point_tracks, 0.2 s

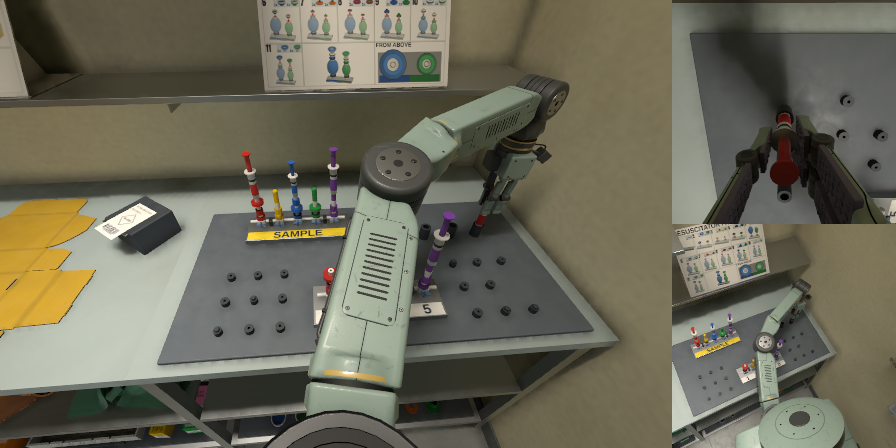R 371 -52 678, 0 74 68, 7 67 -74, 24. Base. Camera 534, 0 -74 -67
0: (507.9, 157.7, 0.596)
1: (483.1, 196.4, 0.694)
2: (491.7, 207.5, 0.661)
base: (0.000, 0.000, 0.000)

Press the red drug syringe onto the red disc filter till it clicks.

0: (513.7, 144.9, 0.576)
1: (488.3, 187.8, 0.669)
2: (495.4, 196.4, 0.644)
